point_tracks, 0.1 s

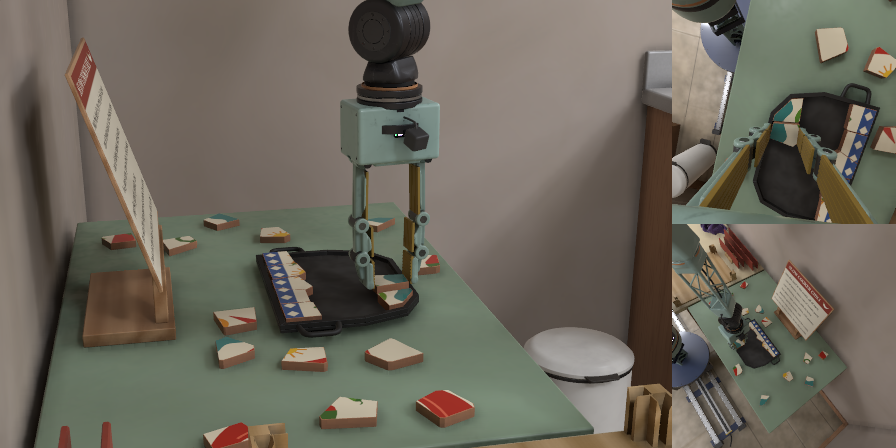R 76 61 1416, 1 95 30, -95 11 -30, 53. Base. Camera 539, -1 -95 -30
0: (388.1, 185.1, 1.380)
1: (411.3, 262.9, 1.427)
2: (363.9, 268.9, 1.405)
base: (0.000, 0.000, 0.000)

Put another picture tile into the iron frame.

0: (388.6, 188.2, 1.382)
1: (410.5, 265.9, 1.428)
2: (365.5, 271.6, 1.407)
